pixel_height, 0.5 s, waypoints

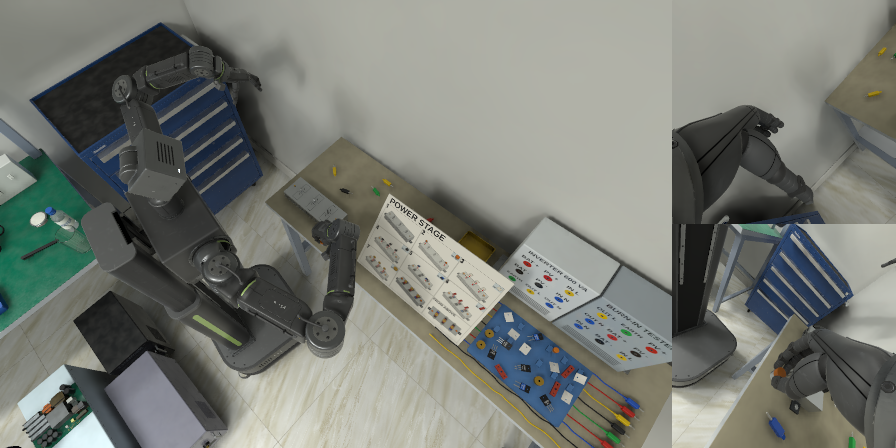R -116 1108 525, 0 100 0, -73 0 69, 8, tips 13 31 103, 20 51 105, 6 51 105, -8 36 47, -18 35 43. L -367 899 998, 0 100 0, -80 0 -59, 81, tips 13 10 103, 18 -89 104, 3 -90 105, -11 -90 102, -24 -88 86. Base. Camera 1211, -6 88 47, 100 7 0

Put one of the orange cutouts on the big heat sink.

R322241103500500500492t502517493i498489496m500493497r500499500l500500500 L246094312500500500500 B495589487
